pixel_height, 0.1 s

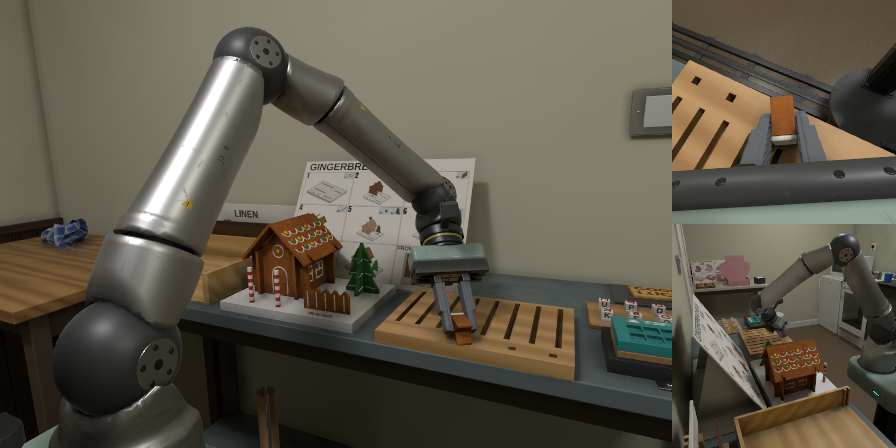R 169 259 585, 3 76 -65, -100 0 -4, 23. Base. Camera 299, -1 18 98, 100 4 0

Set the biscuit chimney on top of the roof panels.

R458316050500500500493 B500500500
